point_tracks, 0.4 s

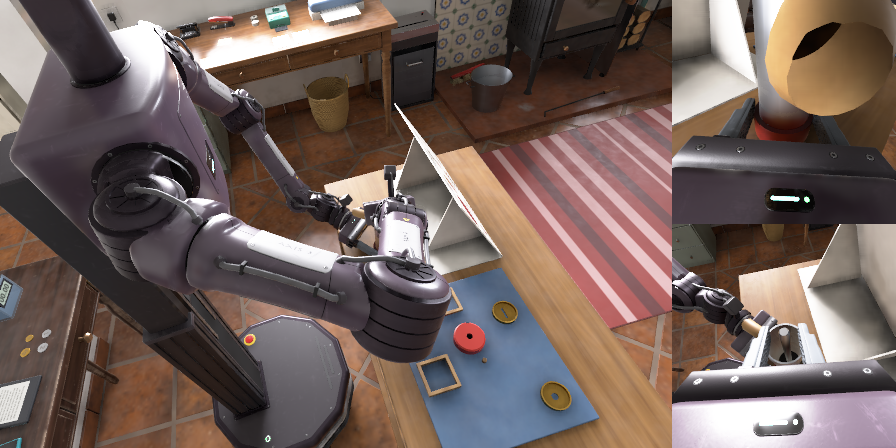R 118 -48 965, 0 -18 98, 99 -16 -3, 34. L 137 57 1094, 83 50 -24, -55 69 -47, 70. Base. Camera 1703, -13 -63 -77
0: (389.6, 210.8, 0.847)
1: (372.3, 205.4, 0.966)
2: (393.8, 201.9, 0.964)
10: (347.9, 221.9, 1.123)
11: (375.7, 255.1, 1.073)
12: (391.6, 232.1, 1.115)
base: (0.000, 0.000, 0.000)

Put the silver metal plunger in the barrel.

0: (393.6, 206.4, 0.806)
1: (375.1, 202.8, 0.925)
2: (397.7, 199.0, 0.923)
10: (347.9, 222.0, 1.124)
11: (376.6, 254.0, 1.077)
12: (390.7, 233.6, 1.114)
